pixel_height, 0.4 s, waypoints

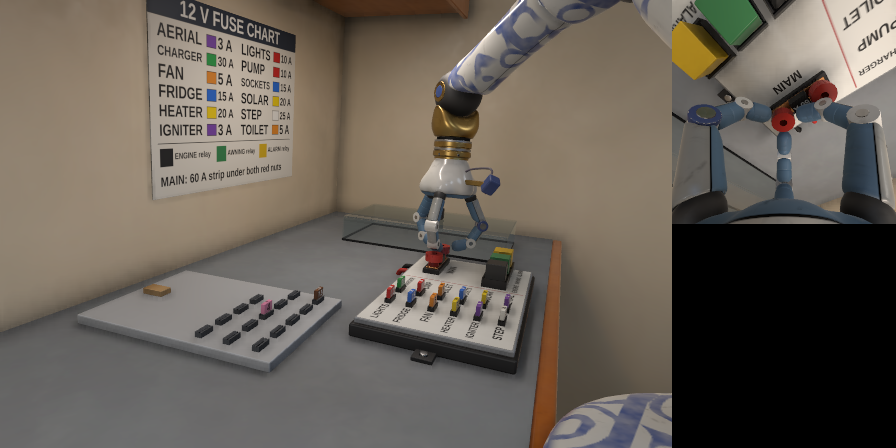R 184 205 792, -3 100 -8, -100 -3 1, 32, tips 0 -24 132, 20 12 133, -21 12 133. Base. Camera 254, 1 21 98, 100 -5 0

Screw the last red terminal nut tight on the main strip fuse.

R440250046504395507497t500503500i498499500m502498500 B500500500
